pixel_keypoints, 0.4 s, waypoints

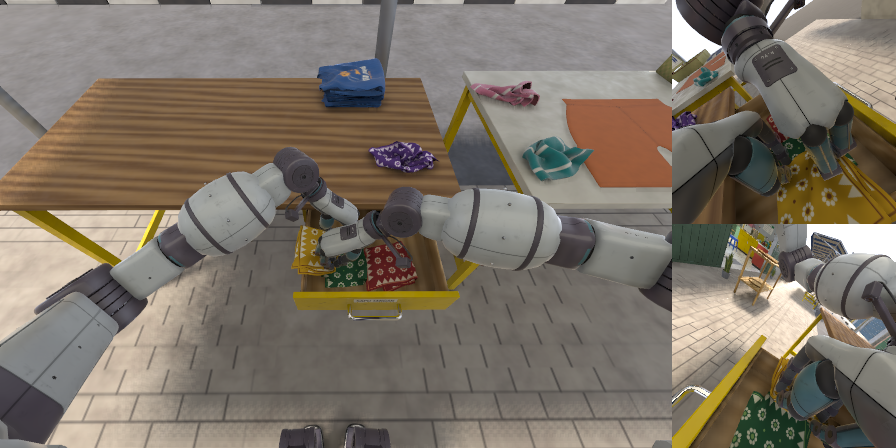R -2 103 704, -12 53 84, -99 -6 -10, 0, tips 22 53 151, 30 70 154, 6 65 153. L -2 36 752, -13 58 80, -99 -8 -10, 0, tips 23 -54 151, 30 -71 154, 6 -67 152. Base. Head 0 56. Camera 1407, 0 -56 -83

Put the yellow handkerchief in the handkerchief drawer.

R517526513511558511505557510t502520492i499483493m501496498 L515482511504519509511520510t502482493i499517493m500504498 B500500500 E500500
